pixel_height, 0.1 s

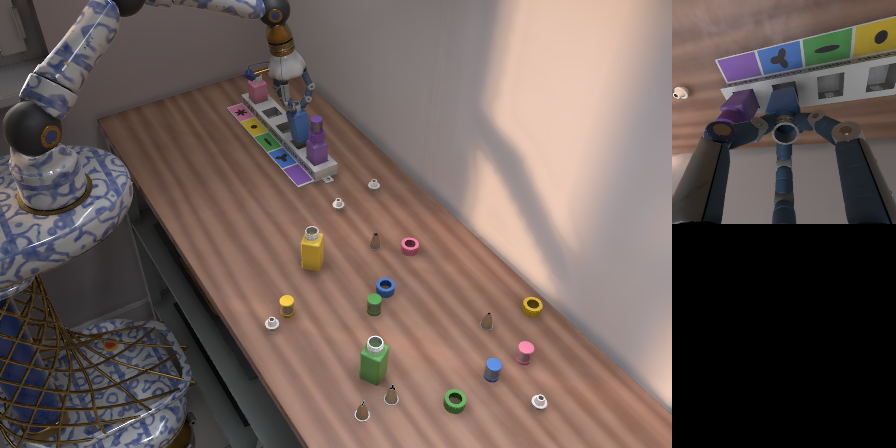R -96 965 1455, 16 99 -3, 18 1 98, 21, tips 0 -17 146, 17 10 146, -16 9 145. Base. Camera 1110, 0 69 73, 100 -1 0

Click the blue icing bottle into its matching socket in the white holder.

R294107138499502499485t500525485i469480476m530484477
